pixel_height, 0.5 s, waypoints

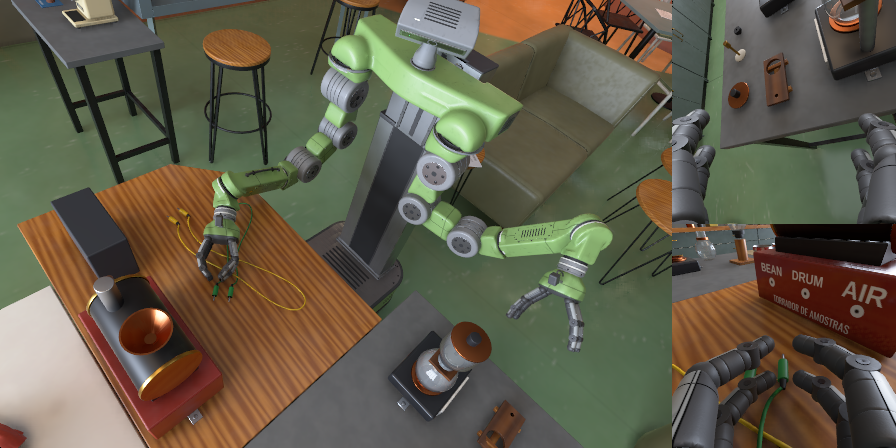R -149 895 513, 1 31 -95, -100 0 -1, 15, tips 18 -16 147, 18 16 147, -18 16 147, -18 -16 147. L 653 767 375, -26 70 -66, -50 49 71, 126, tips 18 74 147, 18 -74 147, -18 -74 147, -18 74 147. Base. Camera 942, 15 77 62, 98 -19 0

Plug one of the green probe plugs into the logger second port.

R216282022499501500501t500500500i500500500m500500500r500500500 L541328175 B500500500
